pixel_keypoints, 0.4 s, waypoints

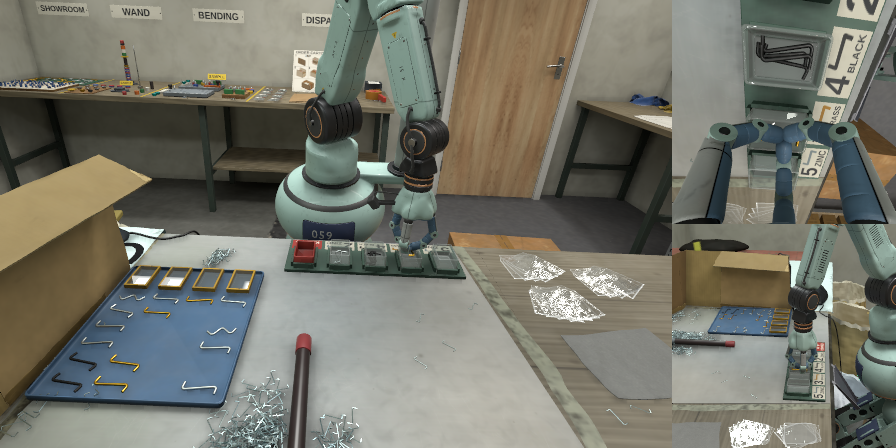R 162 57 895, -5 89 45, 42 -40 82, 1, tips 0 -8 133, 8 2 133, -9 5 133. Base. Camera 488, 4 -89 -45

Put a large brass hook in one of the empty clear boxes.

R578463500568542493573531506t500492500i507506500m494504500
